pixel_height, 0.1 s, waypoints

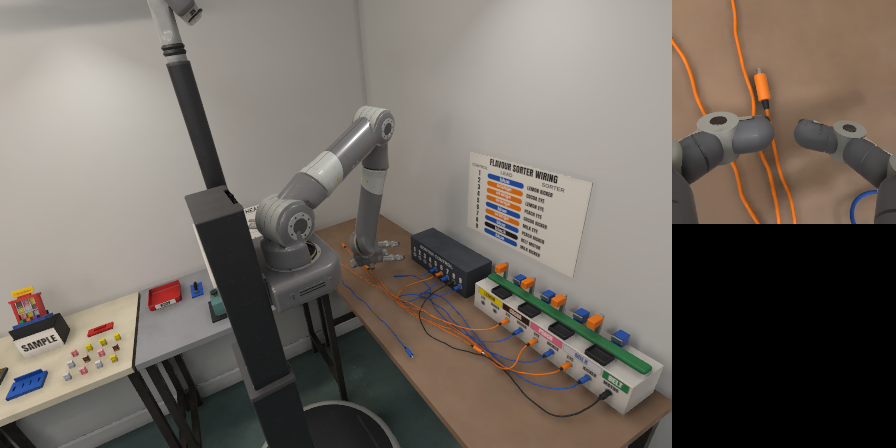R 34 814 1227, 7 73 68, 98 -18 9, 13, tips 0 -19 158, 30 125 157, 0 17 160, -30 124 157. Base. Camera 882, -6 45 89, 99 14 0

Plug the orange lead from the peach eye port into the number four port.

R369262056510491504501t500500500i500500500m500500500r500500500 B500500500
